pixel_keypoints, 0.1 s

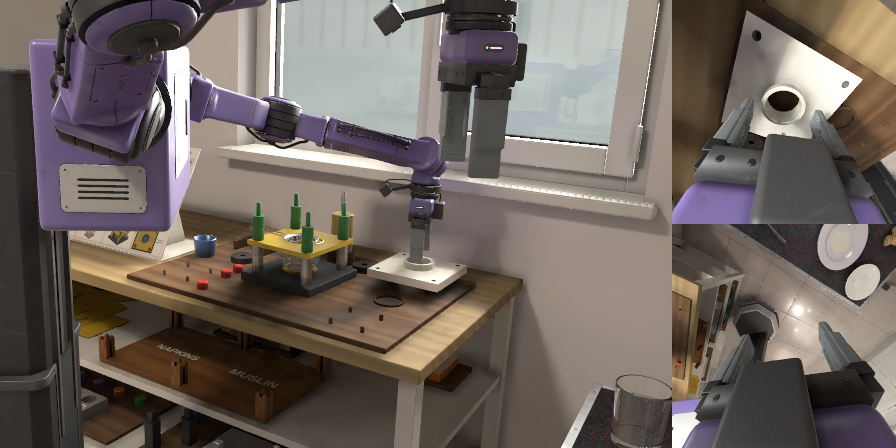R 133 -68 692, -4 97 24, 12 24 -96, 94. L 189 58 1531, -5 97 24, -28 22 -93, 83. Base. Camera 515, 4 -97 -24

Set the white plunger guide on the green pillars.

R640216500 L587462501 B500500500
